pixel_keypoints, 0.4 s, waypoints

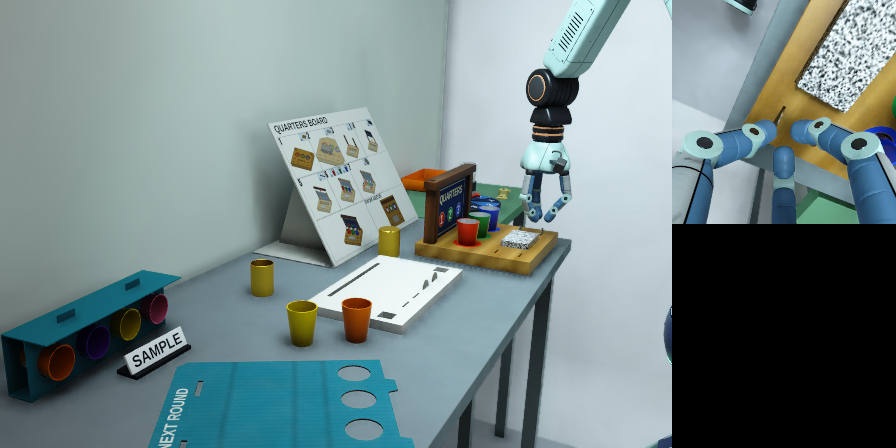R 414 -20 1329, -1 97 26, -86 -14 49, 14, tips 0 -15 147, 13 7 147, -13 7 146. Base. Camera 398, 1 -96 -26

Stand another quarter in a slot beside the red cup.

R693369456699464455677459459t500496500i504503500m496503501
